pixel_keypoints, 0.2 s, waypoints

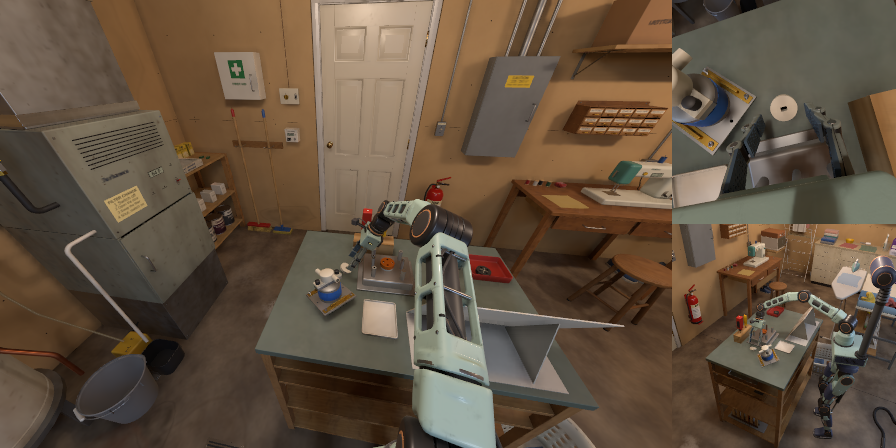R 69 154 962, -43 70 56, 15 -56 82, 71. Base. Camera 740, 0 -83 -56

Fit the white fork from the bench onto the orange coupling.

R527528509513567508514544508 B500500500
